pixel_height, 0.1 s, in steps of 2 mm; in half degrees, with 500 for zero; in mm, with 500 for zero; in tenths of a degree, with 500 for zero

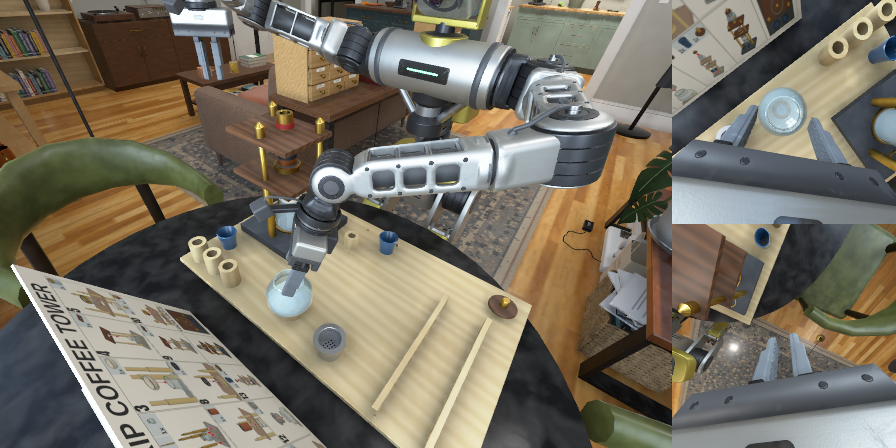R -267 192 747, 0 100 0, -100 0 -3, 17. L -64 417 367, -34 94 -1, -3 0 100, 70. Base. Camera 1296, 2 64 77, 100 -4 0

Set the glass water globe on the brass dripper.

R213072552 L289276431499501501500 B500500500
